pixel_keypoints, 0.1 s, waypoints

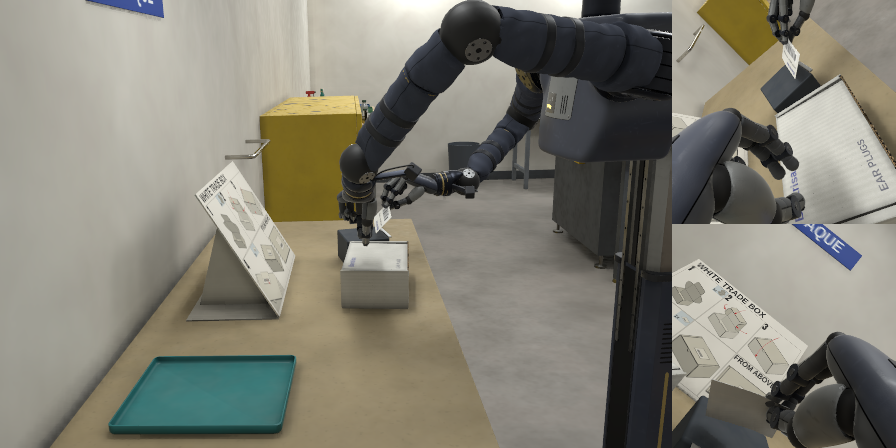R 133 -51 1618, -75 66 3, -62 -69 -36, 0, tips 16 39 124, 23 50 126, 6 50 125, -10 43 56, -22 41 51. L 62 24 1328, 3 91 41, 2 41 -91, 19, tips 15 -30 125, 24 -64 125, 6 -64 126, -10 -40 66, -21 -39 59. Base. Camera 508, -3 -97 -25

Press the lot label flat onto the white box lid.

R586427484552477481547469482t498513495i499495498m500496497r500500500l500500500 L523437521525521519524512515t500500500i499500500m500500500r500500499l500500500 B499500500
